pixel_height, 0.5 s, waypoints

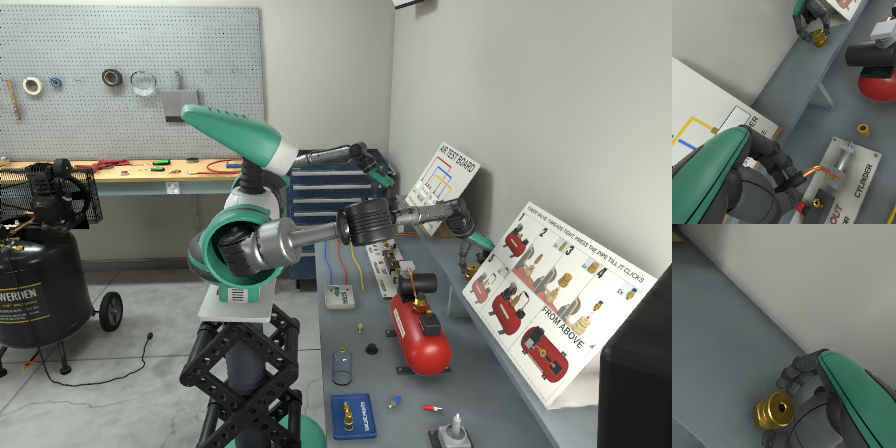R 404 580 1117, -1 100 0, 97 1 24, 48, tips 15 15 125, 24 78 126, 6 78 125, -10 40 66, -21 39 60. L 170 516 1483, 1 100 0, -89 1 45, 8, tips 16 -35 124, 24 -58 125, 6 -58 125, -10 -43 56, -22 -42 51. Base. Camera 818, 0 37 93, 100 0 0

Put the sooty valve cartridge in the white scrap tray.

R460262264500499500488t500506500i500491500m501493500l500500500 L381205302500500500492t501488496i498507498m499505498r500500500l501501500 B500500500
